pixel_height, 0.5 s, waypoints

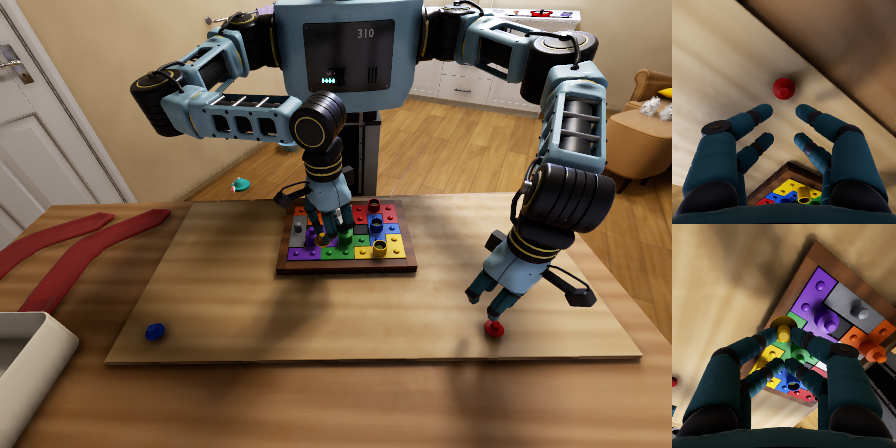R -26 404 427, 3 100 3, -53 -1 85, 10, tips 19 -13 131, 19 13 131, -19 8 129, -19 -7 129. L 241 440 288, -4 100 6, -82 0 -58, 23, tips 18 20 131, 19 -20 131, -19 -19 131, -19 20 131. Base. Camera 522, -3 67 74, 100 4 0

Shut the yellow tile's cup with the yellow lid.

R391221109500500499490t500503498i500494497m500499500r500501500 L492308059497507498499t500500500i500499500m500500500r500501500 B500500500
